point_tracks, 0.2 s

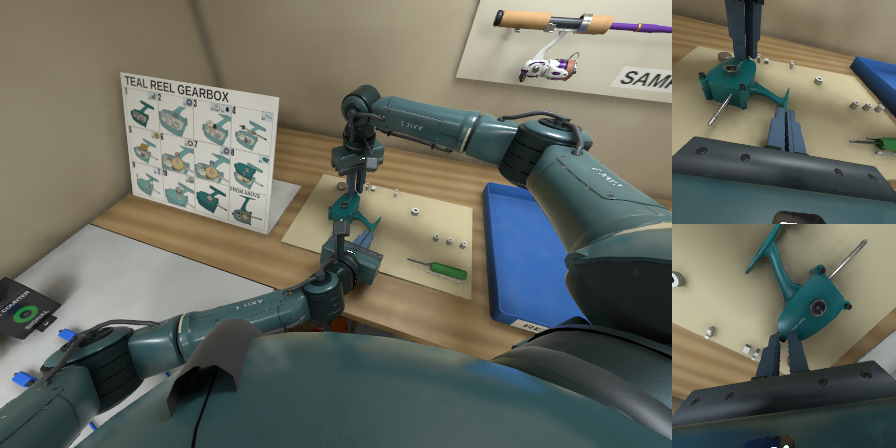R 49 -88 642, 0 66 75, -90 32 -28, 13. L 70 30 572, 43 -40 81, 89 34 -30, 2. Base. Head -20 49. Camera 478, 0 -66 -75
0: (357.4, 146.1, 0.552)
1: (359.9, 186.3, 0.647)
2: (348.5, 190.0, 0.638)
10: (344.9, 265.0, 0.475)
11: (370.6, 238.2, 0.569)
12: (361.6, 234.7, 0.576)
base: (0.000, 0.000, 0.000)
head: (-0.354, 0.848)

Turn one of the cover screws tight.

0: (357.6, 147.0, 0.553)
1: (357.6, 187.2, 0.647)
2: (351.1, 190.6, 0.639)
10: (344.9, 264.9, 0.476)
11: (370.8, 238.2, 0.569)
12: (361.4, 234.5, 0.576)
